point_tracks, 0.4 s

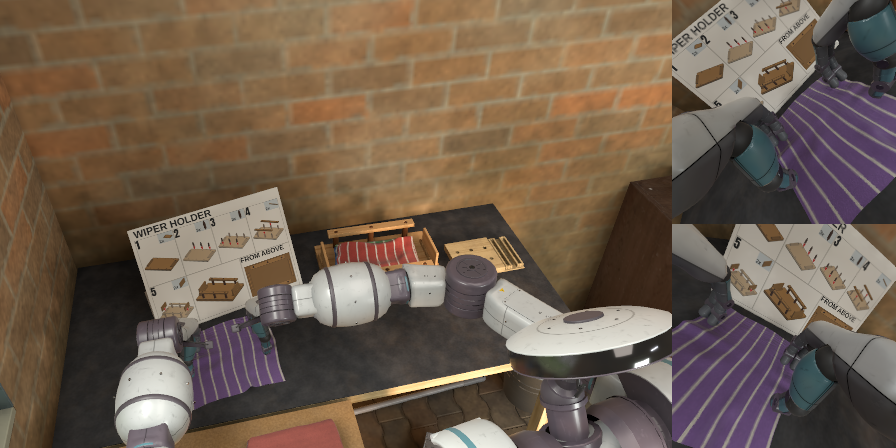R -192 296 1565, 1 79 62, -36 -57 74, 56, tips 21 20 153, 30 97 154, 6 97 154. L -364 341 1518, 0 78 63, 9 63 -78, 56, tips 22 -20 153, 30 -96 154, 6 -96 155. Base. Camera 1261, -1 -77 -63
0: (257.1, 304.0, 1.491)
1: (265.1, 347.2, 1.537)
2: (257.3, 326.3, 1.594)
3: (0.021, 0.020, 0.153)
4: (0.030, 0.097, 0.154)
5: (0.006, 0.097, 0.154)
10: (183.0, 326.2, 1.443)
11: (189.2, 370.3, 1.488)
12: (192.2, 346.2, 1.547)
13: (0.022, -0.020, 0.153)
14: (0.030, -0.096, 0.154)
15: (0.006, -0.096, 0.155)
base: (0.000, 0.000, 0.000)

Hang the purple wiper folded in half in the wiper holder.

0: (257.8, 308.7, 1.484)
1: (266.0, 352.1, 1.529)
2: (258.1, 330.9, 1.585)
3: (0.021, 0.019, 0.153)
5: (0.006, 0.096, 0.154)
10: (183.4, 329.5, 1.439)
11: (189.6, 373.8, 1.484)
12: (192.7, 349.4, 1.543)
13: (0.022, -0.019, 0.153)
14: (0.030, -0.096, 0.155)
15: (0.006, -0.097, 0.155)
